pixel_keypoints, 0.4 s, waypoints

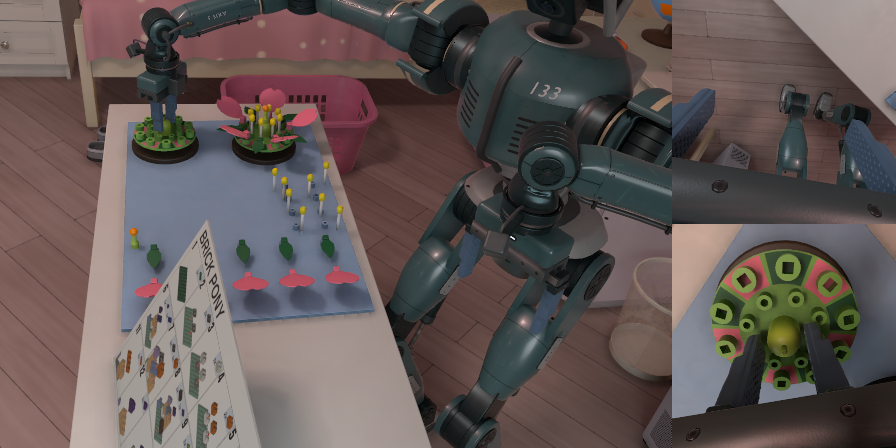R -363 -218 1506, -11 79 61, 40 -52 75, 34. L 210 89 901, -10 78 61, -63 -52 57, 110. Base. Camera 858, 10 -78 -61

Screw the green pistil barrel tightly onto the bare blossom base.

R327267500332355501325336498 L688492500 B500500500
